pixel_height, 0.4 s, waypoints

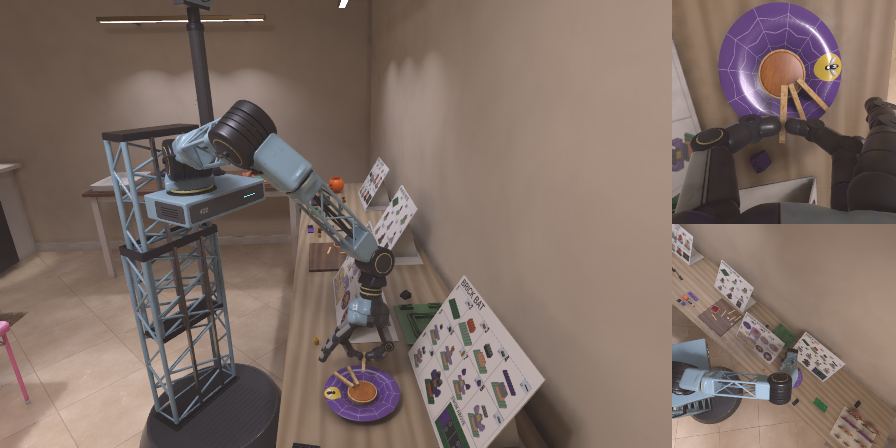R 61 722 895, -12 96 -24, -99 -9 11, 3, tips 0 -16 158, 30 109 168, 0 11 160, -30 110 169. Base. Camera 792, -1 34 94, 100 2 0

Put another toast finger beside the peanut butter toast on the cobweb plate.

R363360062500501499497t500502499i500500500m500497498r500500500
